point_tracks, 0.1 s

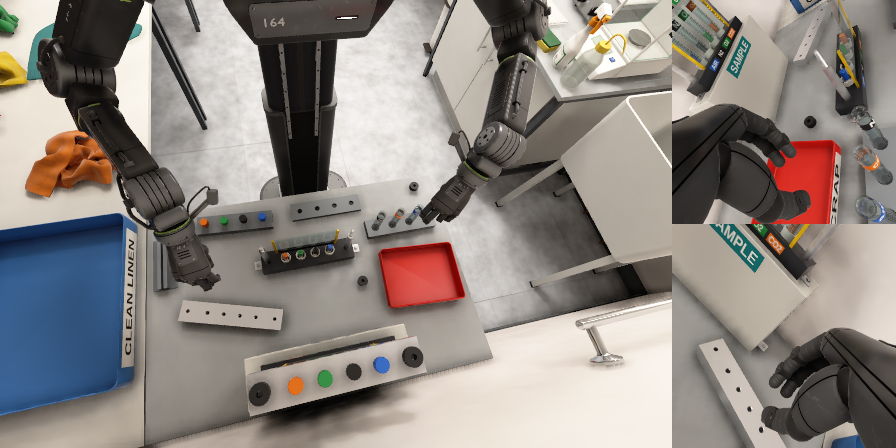R -256 97 619, -5 38 93, 34 88 -34, 16, tips 13 25 104, 20 54 105, 5 54 105, -8 34 56, -18 33 50. L 226 -31 714, -8 36 93, 67 -67 32, 30, tips 13 -18 104, 20 -61 106, 6 -61 105, -8 -34 55, -18 -33 50. Base. Camera 829, 8 -36 -93
0: (186.6, 253.8, 0.508)
1: (208.8, 262.1, 0.625)
2: (212.3, 278.4, 0.613)
3: (0.013, 0.025, 0.104)
4: (0.020, 0.054, 0.105)
5: (0.005, 0.054, 0.105)
6: (-0.008, 0.034, 0.056)
7: (-0.018, 0.033, 0.050)
10: (452.6, 185.7, 0.602)
11: (436.3, 202.8, 0.721)
12: (424.3, 216.8, 0.706)
13: (0.013, -0.018, 0.104)
14: (0.020, -0.061, 0.106)
15: (0.006, -0.061, 0.105)
16: (-0.008, -0.034, 0.055)
17: (-0.018, -0.033, 0.050)
base: (0.000, 0.000, 0.000)

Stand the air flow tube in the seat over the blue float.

0: (169.3, 264.8, 0.504)
1: (193.5, 270.3, 0.621)
2: (197.3, 286.8, 0.610)
7: (-0.017, 0.033, 0.049)
10: (450.1, 174.8, 0.618)
11: (435.8, 194.4, 0.737)
12: (421.5, 205.5, 0.723)
17: (-0.018, -0.033, 0.049)
